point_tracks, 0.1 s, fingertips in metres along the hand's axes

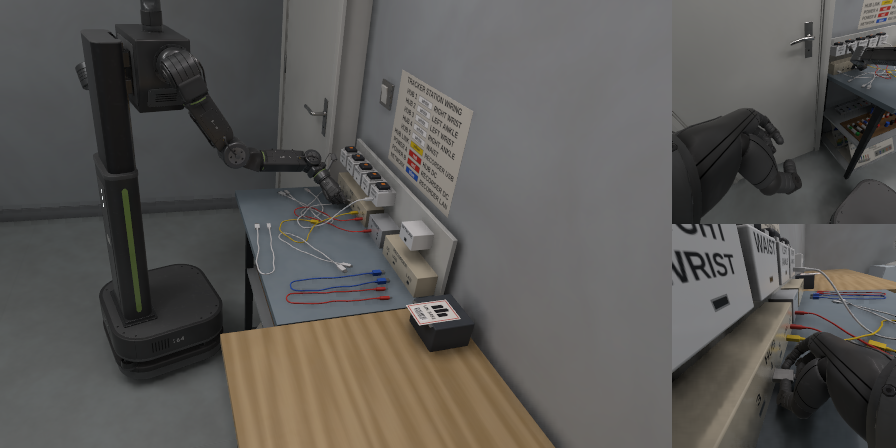R 41 -83 1820, 62 62 49, 19 48 -85, 3, tips 9 31 90, 15 53 94, 6 38 52, -9 37 47, -18 36 42. L -614 -504 2099, 8 100 -1, -95 7 -32, 15, tips 14 -20 90, 14 -58 91, 6 -37 62, -8 -34 56, -18 -33 50. Base. Camera 843, 10 -86 -49
0: (325.8, 179.0, 1.761)
1: (345.5, 199.2, 1.829)
2: (346.8, 201.9, 1.810)
3 thumb: (0.009, 0.031, 0.090)
4 index: (0.015, 0.053, 0.094)
5 middle: (0.006, 0.038, 0.052)
6 ring: (-0.009, 0.037, 0.047)
7 little: (-0.018, 0.036, 0.042)
10: (188.3, 76.1, 2.099)
11: (186.2, 104.2, 2.093)
12: (194.7, 104.2, 2.104)
13 thumb: (0.014, -0.020, 0.090)
14 index: (0.014, -0.058, 0.091)
15 middle: (0.006, -0.037, 0.062)
16 ring: (-0.008, -0.034, 0.056)
17 little: (-0.018, -0.033, 0.050)
base: (0.000, 0.000, 0.000)

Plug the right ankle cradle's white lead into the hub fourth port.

0: (325.6, 179.0, 1.760)
1: (345.4, 199.3, 1.828)
2: (346.6, 201.7, 1.810)
3 thumb: (0.016, 0.044, 0.081)
4 index: (0.019, 0.035, 0.080)
5 middle: (0.006, 0.037, 0.056)
6 ring: (-0.009, 0.036, 0.049)
7 little: (-0.017, 0.034, 0.045)
10: (188.2, 76.1, 2.099)
11: (186.2, 104.2, 2.093)
12: (194.6, 104.2, 2.104)
13 thumb: (0.015, -0.020, 0.090)
14 index: (0.014, -0.059, 0.092)
15 middle: (0.006, -0.037, 0.061)
